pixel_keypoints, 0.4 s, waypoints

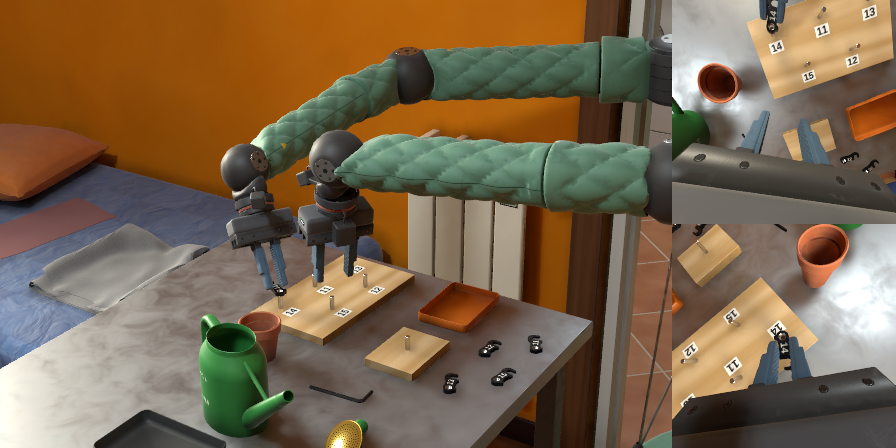R -106 100 1959, 26 96 -14, -91 20 -37, 16. L -4 75 1808, -3 83 55, 93 -18 32, 41. Camera 961, -3 -91 -41

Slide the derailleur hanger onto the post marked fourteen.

R422489501444584499433589502 L499475500514562500479573500
